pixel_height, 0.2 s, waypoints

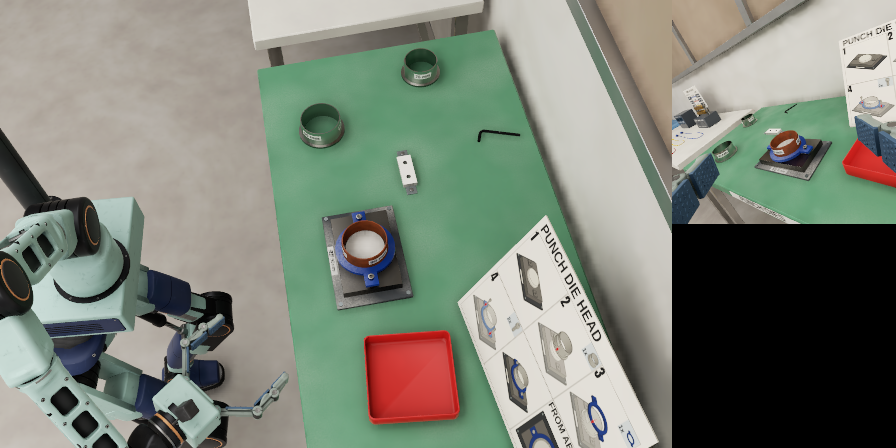R -234 1199 513, 65 11 75, 74 14 -66, 138. Base. Camera 1446, -7 85 53, 100 8 0

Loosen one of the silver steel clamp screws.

R253346248 B507515500
